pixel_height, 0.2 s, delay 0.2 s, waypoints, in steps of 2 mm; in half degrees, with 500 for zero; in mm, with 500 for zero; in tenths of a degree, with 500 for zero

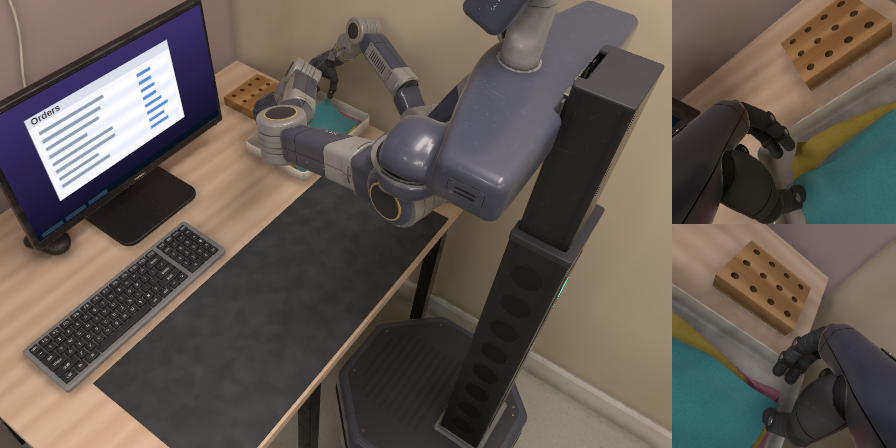R 6 1045 1424, 2 100 -8, -81 6 58, 33, tips 15 23 124, 24 71 125, 6 71 125, -10 40 66, -21 39 60. L -108 1046 1263, 8 100 0, 81 -7 -58, 35, tips 15 -22 124, 24 -72 125, 6 -72 125, -10 -40 66, -21 -39 59. Base. Camera 1843, 3 74 67, 100 -4 0

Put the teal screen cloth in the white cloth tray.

R329083414500500501510t500495500i500505500m500505500r500500500l500500500 L284120414504502505509t500504500i500496500m500496500r500501500l501500500 B500500500
